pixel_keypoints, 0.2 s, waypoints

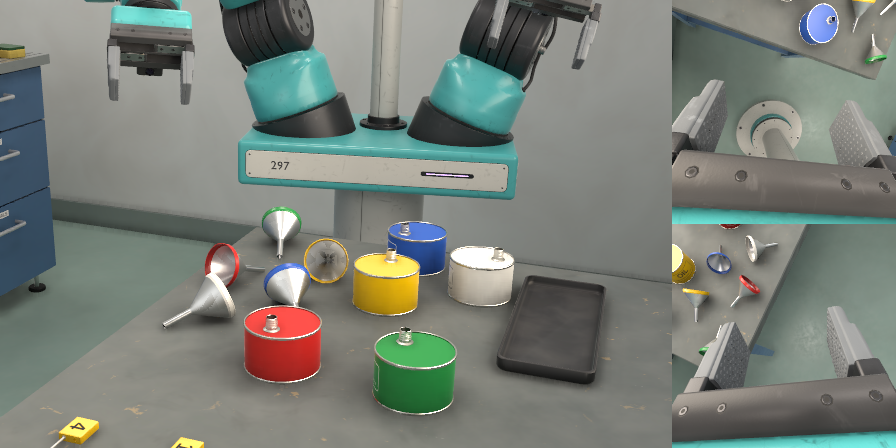R -217 -163 1046, 10 83 -54, -97 -3 -23, 71. L 244 -217 1081, -28 95 -11, -96 -27 12, 94. Camera 382, 3 -95 -32

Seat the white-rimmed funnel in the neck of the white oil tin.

R321205491368300483288300478 L726116499657210489745252509
